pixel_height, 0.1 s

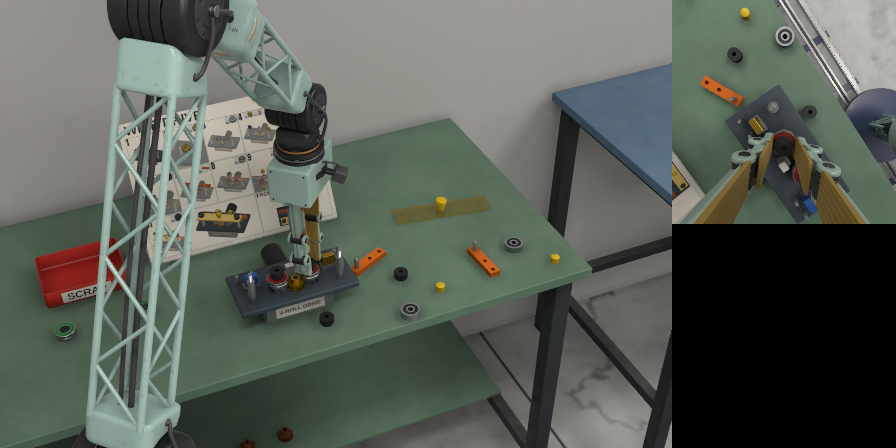R -98 1180 1424, 0 100 0, -35 0 -94, 36. Base. Camera 1298, -2 61 79, 100 4 0

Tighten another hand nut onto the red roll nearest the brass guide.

R306255118500459500500 B500500500
